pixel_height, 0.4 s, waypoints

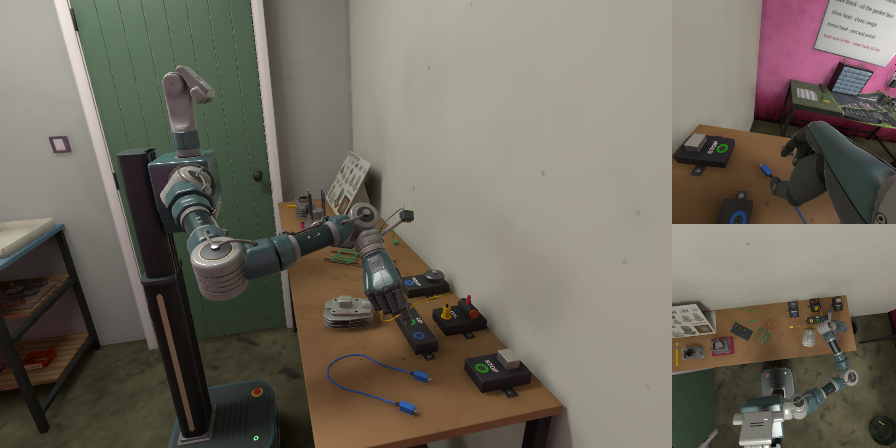R 128 446 652, 41 91 -13, -8 -10 -99, 19, tips 15 23 124, 15 71 125, 6 43 74, -10 40 66, -21 39 60. Base. Camera 581, -2 35 94, 100 5 0

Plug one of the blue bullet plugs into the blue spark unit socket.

R404346058499547468499t501500500i501500500m500500500r500500499l500500500 B500500500
